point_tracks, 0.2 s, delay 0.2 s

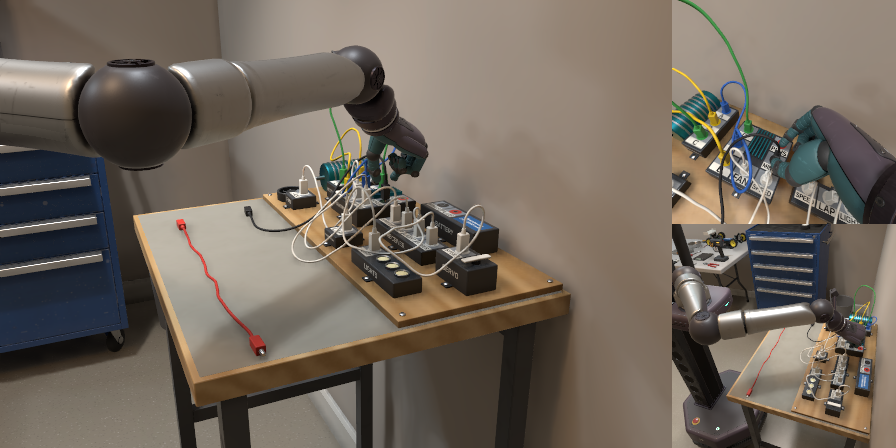R 83 -81 1040, -18 71 68, 89 -17 42, 9, tips 16 30 124, 15 64 126, 7 43 74, -10 40 66, -21 39 59. Base. Camera 1190, -2 -94 -34
0: (404.0, 113.5, 0.959)
1: (377.8, 175.2, 1.034)
2: (392.9, 172.9, 1.046)
3: (0.016, 0.030, 0.124)
4: (0.015, 0.064, 0.126)
5: (0.007, 0.043, 0.074)
6: (-0.010, 0.040, 0.066)
7: (-0.021, 0.039, 0.059)
base: (0.000, 0.000, 0.000)

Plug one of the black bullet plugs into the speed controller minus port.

0: (404.5, 116.8, 0.963)
1: (380.8, 177.7, 1.040)
2: (391.2, 176.0, 1.048)
3: (0.015, 0.034, 0.123)
4: (0.016, 0.058, 0.124)
5: (0.006, 0.043, 0.073)
6: (-0.010, 0.040, 0.065)
